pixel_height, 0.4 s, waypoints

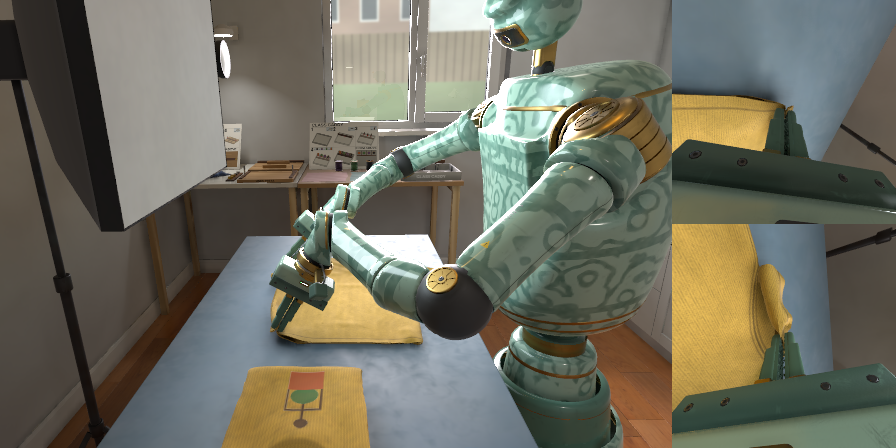R -127 419 1056, -70 71 2, -71 -70 3, 4. L -117 424 728, -50 87 1, -87 -50 2, 3. Base. Camera 461, -1 30 95, 100 2 0

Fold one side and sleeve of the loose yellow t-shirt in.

R301255043488512504502 L281320041499500508497 B500500500
